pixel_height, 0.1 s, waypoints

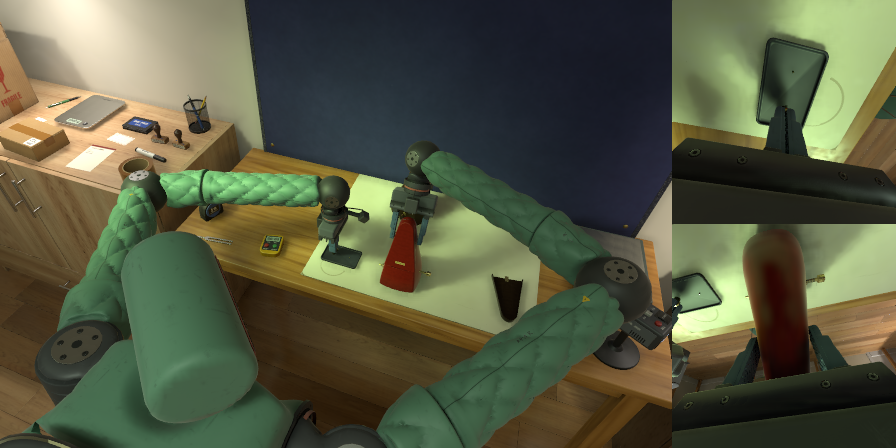R 184 838 840, -15 91 -39, 94 0 -35, 62. L -6 963 921, 0 100 0, -37 0 -93, 1. Base. Camera 999, 0 69 73, 100 0 0

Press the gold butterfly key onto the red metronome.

R407236162500501501490 L333244047500500500499 B500500500
